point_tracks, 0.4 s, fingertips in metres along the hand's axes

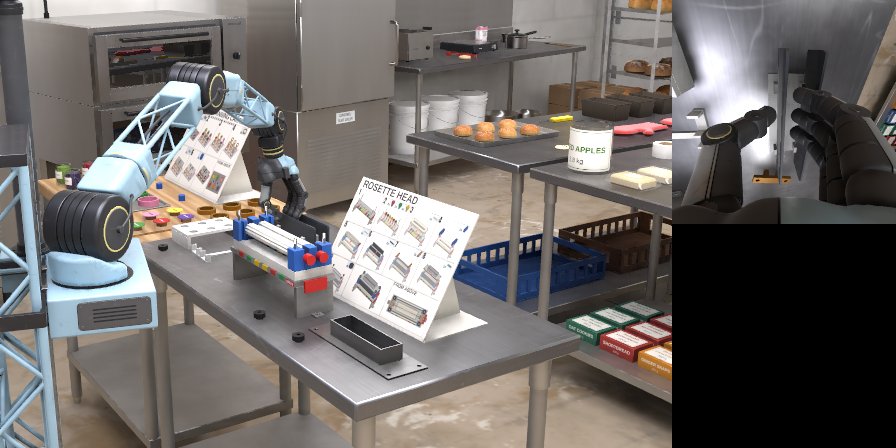R -151 -34 2794, 15 92 37, 83 -32 45, 19, tips 0 -23 176, 30 20 178, 0 20 178, -30 21 178. Base. Camera 841, 0 -96 -29
0: (276.3, 172.9, 2.749)
1: (277.6, 213.4, 2.785)
2: (289.1, 209.2, 2.803)
3 thumb: (0.000, -0.023, 0.176)
4 index: (0.030, 0.020, 0.178)
5 middle: (0.000, 0.020, 0.178)
6 ring: (-0.030, 0.021, 0.178)
base: (0.000, 0.000, 0.000)

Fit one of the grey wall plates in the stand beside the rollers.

0: (276.3, 173.0, 2.749)
1: (279.0, 213.0, 2.787)
2: (287.7, 209.9, 2.800)
3 thumb: (0.000, -0.018, 0.176)
4 index: (0.030, 0.015, 0.178)
5 middle: (0.000, 0.016, 0.178)
6 ring: (-0.030, 0.017, 0.178)
